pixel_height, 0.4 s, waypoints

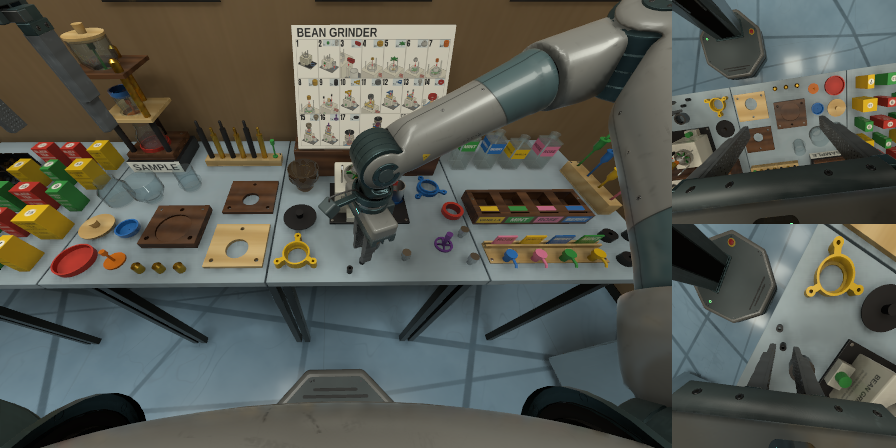R 62 487 302, 0 100 0, -35 0 94, 31. L -411 193 343, 0 100 0, -100 0 -1, 128. Base. Camera 544, 0 79 61, 100 0 0

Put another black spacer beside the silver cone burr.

R360258018500500500500 L057120351 B500500500
